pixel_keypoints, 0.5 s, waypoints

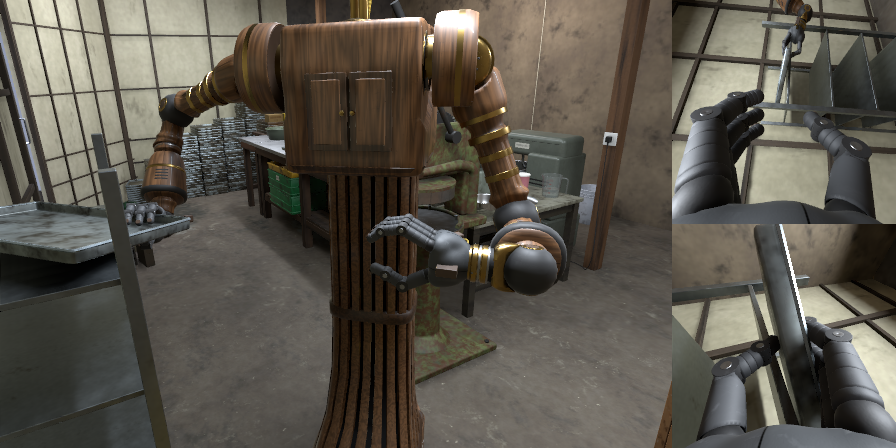R -424 2 949, 18 0 -98, -9 -100 -2, 0, tips 0 -12 142, 23 7 144, 0 5 145, -23 9 144. L 74 46 739, -94 -10 33, 1 94 33, 46, tips 0 32 145, 23 -31 147, 0 -31 146, -23 -31 146. Camera 1426, -3 -94 -33

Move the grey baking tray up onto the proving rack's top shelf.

R329506456304518449304504448t500525485i500486494m500490496r500493498 L615554498542569500543510497t500500500i500501500m500500500r500500500
